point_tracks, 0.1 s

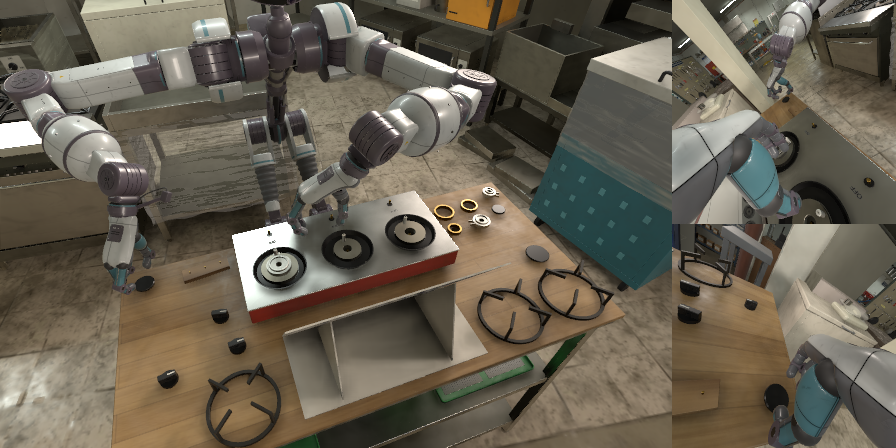R -500 136 993, 2 72 69, -19 68 -71, 32, tips 24 22 136, 24 94 137, 8 54 93. L -35 -4 923, 2 72 69, 97 -17 15, 70, tips 22 -13 153, 34 -102 155, 9 -103 155. Base. Camera 817, -2 -71 -70
0: (119.7, 244.2, 0.910)
1: (144.0, 268.7, 1.012)
2: (133.0, 284.5, 0.975)
3: (0.024, 0.022, 0.136)
4: (0.024, 0.094, 0.137)
5: (0.008, 0.054, 0.093)
10: (317.9, 181.0, 0.840)
11: (338.7, 218.1, 0.930)
12: (301.7, 224.6, 0.916)
13: (0.022, -0.013, 0.153)
14: (0.034, -0.102, 0.155)
15: (0.009, -0.103, 0.155)
base: (0.000, 0.000, 0.000)

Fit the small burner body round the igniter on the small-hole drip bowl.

0: (119.7, 244.3, 0.910)
1: (144.0, 268.7, 1.012)
2: (132.9, 284.7, 0.975)
5: (0.008, 0.054, 0.094)
10: (340.1, 172.0, 0.854)
11: (358.2, 208.4, 0.947)
12: (322.5, 215.8, 0.930)
14: (0.034, -0.103, 0.155)
15: (0.009, -0.104, 0.155)
